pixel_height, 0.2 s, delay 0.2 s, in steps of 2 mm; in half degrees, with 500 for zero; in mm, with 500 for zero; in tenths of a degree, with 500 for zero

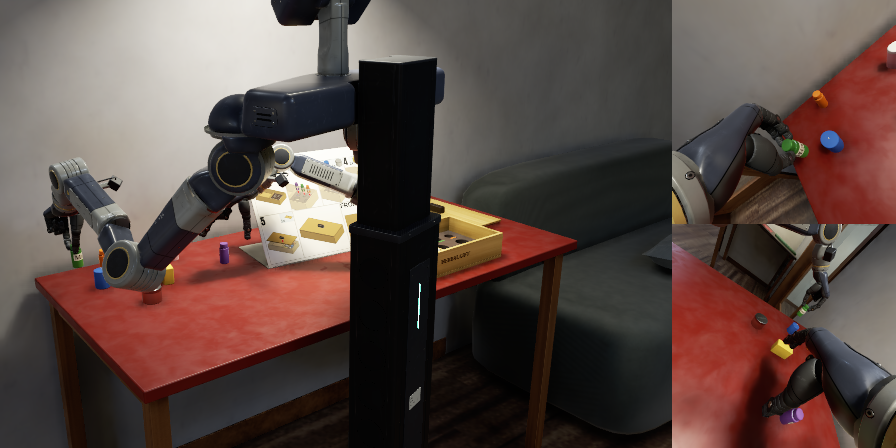R -275 573 1658, -21 97 -10, -88 -23 -42, 96, tips 15 -12 123, 24 106 124, 7 107 126, -10 40 66, -21 39 60. L -620 570 1558, -4 100 5, 53 6 -85, 14, tips 15 -30 124, 23 -60 125, 6 -57 125, -10 -41 57, -22 -41 52. Base. Camera 1452, 0 31 95, 100 0 0

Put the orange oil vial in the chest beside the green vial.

R225232439t500500500i500500500m500500500r500500501l500500501 L072238448500500500486t501492498i499504499m500503498r500499499l500499499 B500500500
